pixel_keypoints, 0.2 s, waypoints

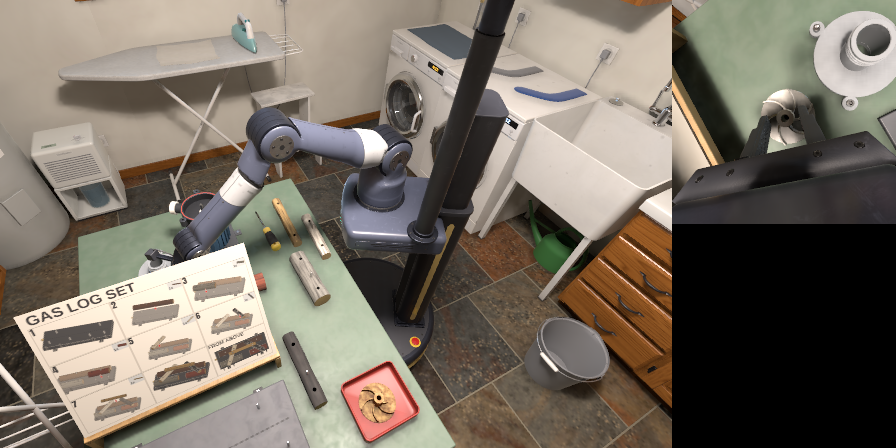R -453 200 1007, -45 67 59, -21 -72 66, 42. Base. Camera 1724, 5 -68 -74

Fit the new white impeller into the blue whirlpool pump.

R349570509340621508342593508
